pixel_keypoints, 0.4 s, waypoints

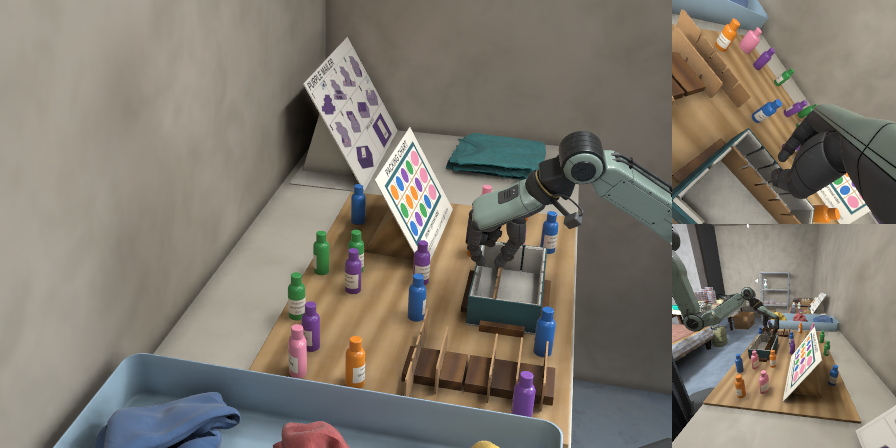R 285 63 1591, 0 75 67, -99 -8 8, 4, tips 20 40 148, 21 73 150, 8 53 89, -13 48 79. Base. Camera 908, 0 -89 -46

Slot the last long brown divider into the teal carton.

R650506469650558484635565480t500500500i500500500m500500500r500501500 B500500500
